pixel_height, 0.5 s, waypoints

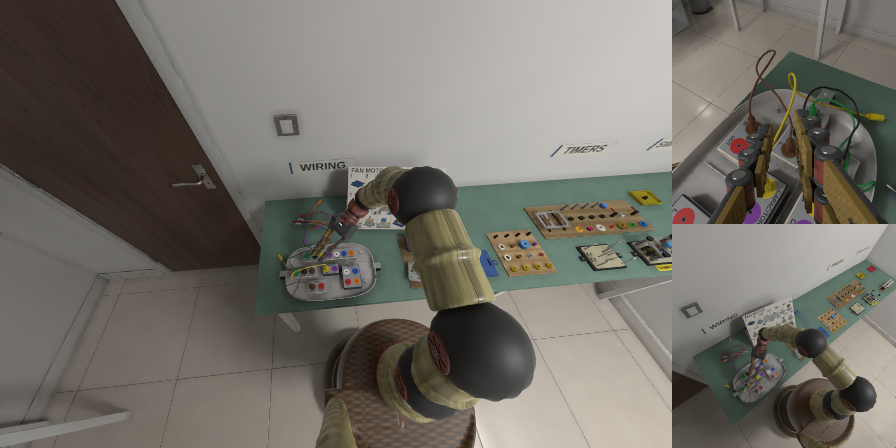R -63 783 381, -62 60 -50, -64 -1 77, 20. Base. Camera 928, 0 83 56, 100 0 0

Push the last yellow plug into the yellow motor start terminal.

R295245176536430477500 B500500500
